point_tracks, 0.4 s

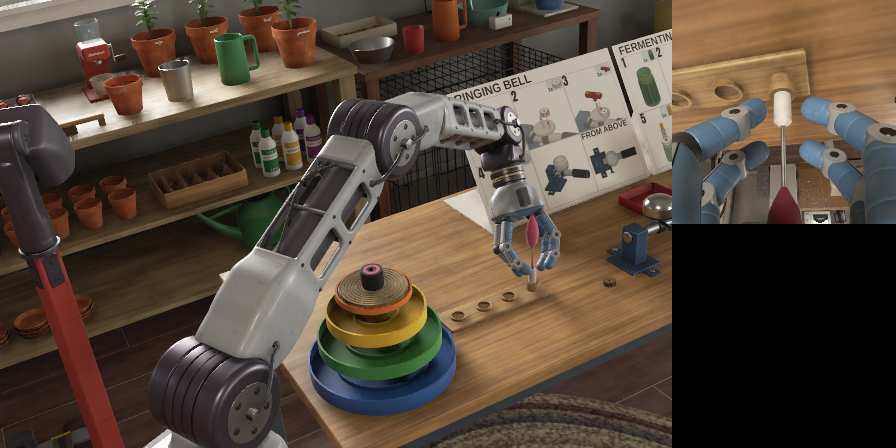R 351 73 1416, 25 96 -11, 96 -23 17, 24, tips 18 -19 147, 18 21 146, -18 20 147, -18 -20 146. Base. Camera 835, -12 -87 -48
0: (513.6, 199.5, 1.430)
1: (520.7, 267.0, 1.412)
2: (543.2, 261.2, 1.420)
3: (0.018, -0.019, 0.147)
4: (0.018, 0.021, 0.146)
5: (-0.018, 0.020, 0.147)
6: (-0.018, -0.020, 0.146)
base: (0.000, 0.000, 0.000)

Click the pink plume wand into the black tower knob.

0: (515.7, 202.2, 1.423)
1: (526.5, 269.2, 1.407)
2: (541.9, 265.2, 1.412)
3: (0.018, -0.011, 0.147)
4: (0.018, 0.014, 0.146)
5: (-0.018, 0.012, 0.147)
6: (-0.018, -0.012, 0.146)
